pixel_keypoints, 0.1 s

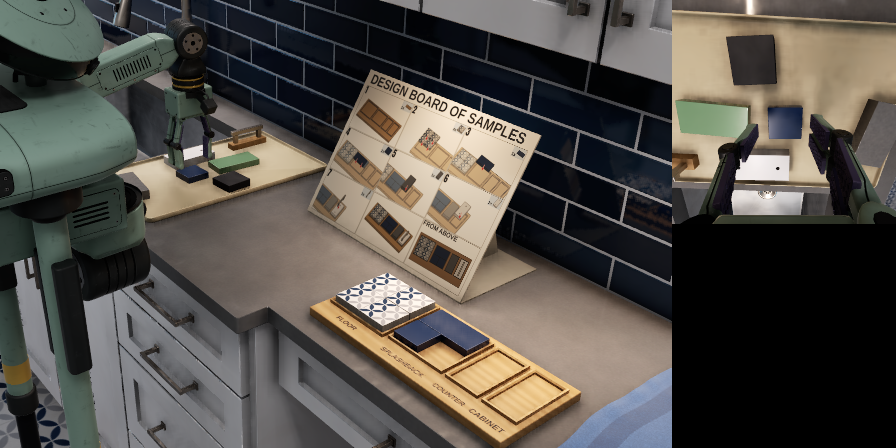R -302 -146 1815, -3 89 46, -75 29 -60, 64. Base. Camera 1681, 3 -89 -46

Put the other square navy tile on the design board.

R353325504 B500500500
